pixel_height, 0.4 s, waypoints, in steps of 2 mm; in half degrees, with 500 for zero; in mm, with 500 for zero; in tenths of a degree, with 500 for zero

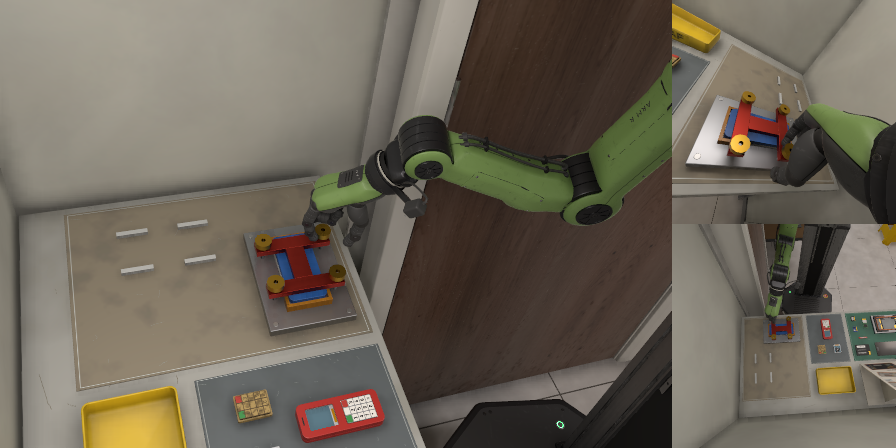R 84 826 709, 0 100 0, -99 0 12, 22, tips 15 22 124, 16 74 126, 6 44 74, -10 40 66. Base. Camera 1706, 8 74 66, 99 -11 0

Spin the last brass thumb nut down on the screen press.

R338225440500508500499t500501500i499498499m500500500r500500500 B500500499
